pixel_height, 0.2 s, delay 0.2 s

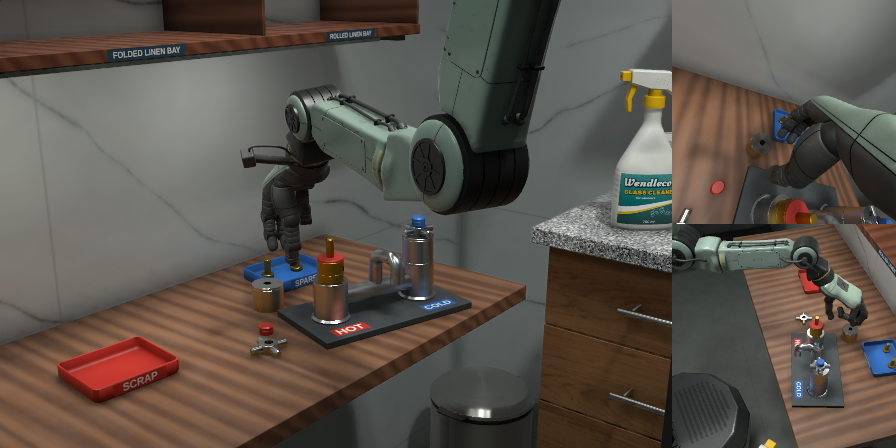R -85 405 1229, 0 100 0, -31 0 95, 52, tips 19 21 149, 31 92 150, 8 92 150, -13 48 79. Camera 517, 0 29 96, 100 1 0

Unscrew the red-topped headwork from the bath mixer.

R300234138500556500499t500500500i500500500m500500500r500500500
